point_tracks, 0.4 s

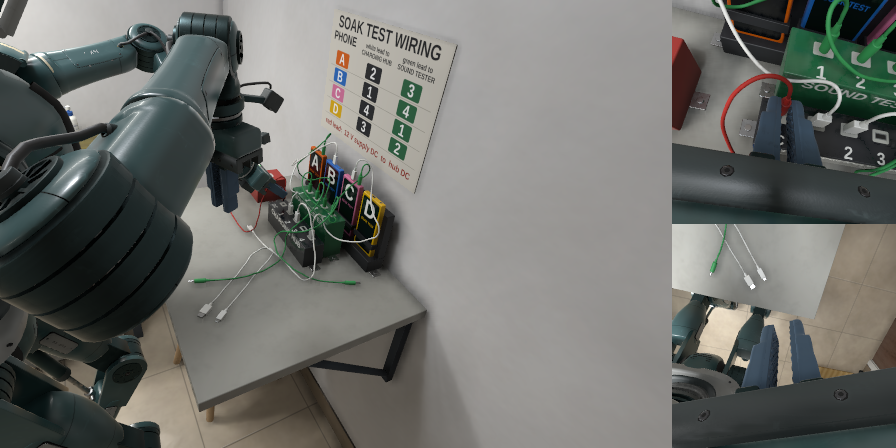R -162 -35 549, -10 80 60, 83 39 -39, 13. L -148 -86 1012, 55 40 74, 51 53 -67, 7. Base. Camera 606, 14 -82 -55
0: (215.8, 119.5, 0.477)
1: (215.5, 194.8, 0.555)
2: (231.7, 203.1, 0.543)
10: (247.6, 168.2, 0.923)
11: (281.9, 193.4, 1.002)
12: (277.6, 188.5, 1.021)
base: (0.000, 0.000, 0.000)

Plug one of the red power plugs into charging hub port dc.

0: (215.9, 119.5, 0.478)
1: (215.6, 194.7, 0.556)
2: (231.7, 203.1, 0.543)
10: (246.9, 171.8, 0.930)
11: (281.2, 195.4, 1.010)
12: (278.1, 191.8, 1.024)
